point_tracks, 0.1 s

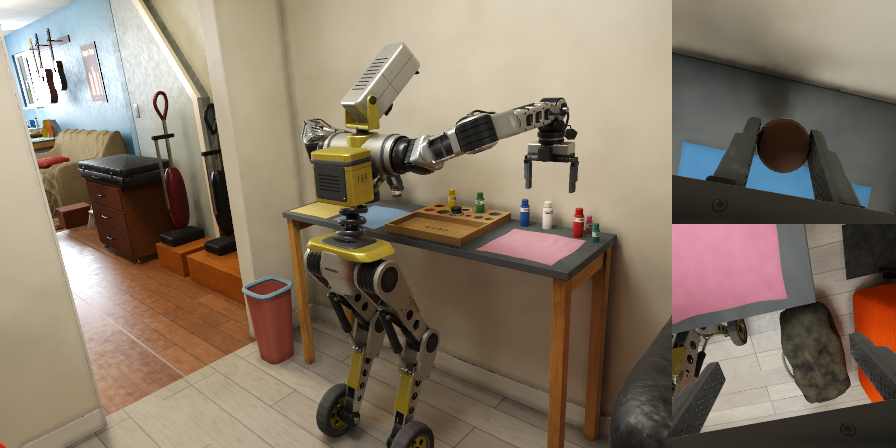R 592 -105 1396, 9 95 29, 70 15 -70, 110. L 265 -161 2198, 39 75 53, 69 15 -71, 41. Base. Camera 598, -9 -95 -29
0: (550.1, 141.8, 1.361)
1: (526.1, 183.1, 1.442)
2: (572.9, 187.4, 1.351)
10: (386.6, 163.8, 2.134)
11: (401.2, 186.8, 2.177)
12: (390.4, 185.5, 2.220)
base: (0.000, 0.000, 0.000)

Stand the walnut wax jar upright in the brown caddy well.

0: (550.2, 141.9, 1.361)
1: (526.2, 183.1, 1.442)
2: (573.0, 187.5, 1.351)
10: (391.7, 164.1, 2.091)
11: (406.1, 187.6, 2.135)
12: (395.6, 186.3, 2.176)
